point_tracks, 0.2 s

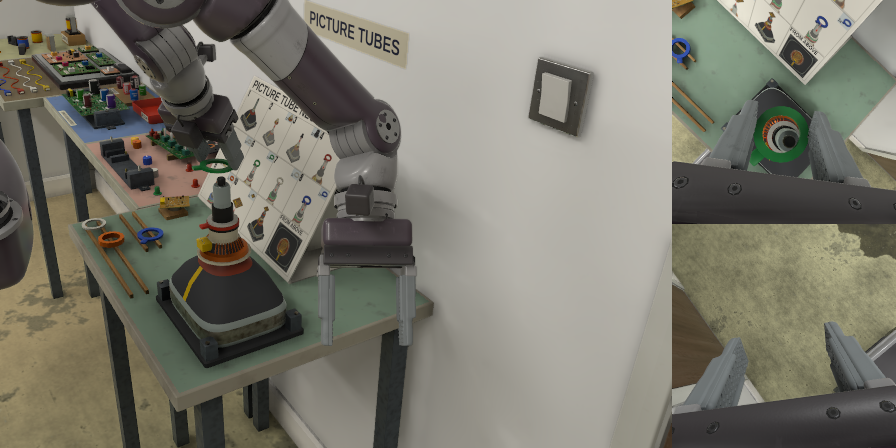R 33 118 733, 0 99 -15, -100 -1 -7, 74. L -180 -106 1054, 16 51 85, 92 22 -31, 49. Base. Camera 690, 3 -89 -46
0: (364.9, 222.7, 0.752)
1: (408.7, 333.3, 0.737)
2: (322.0, 333.3, 0.730)
10: (191.6, 103.0, 0.952)
11: (237.6, 158.4, 1.043)
12: (198.6, 149.8, 1.064)
base: (0.000, 0.000, 0.000)

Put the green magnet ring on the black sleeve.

0: (365.1, 223.0, 0.751)
1: (408.8, 333.6, 0.737)
2: (322.1, 333.6, 0.730)
10: (196.3, 109.3, 0.940)
11: (239.1, 160.7, 1.037)
12: (203.9, 154.5, 1.052)
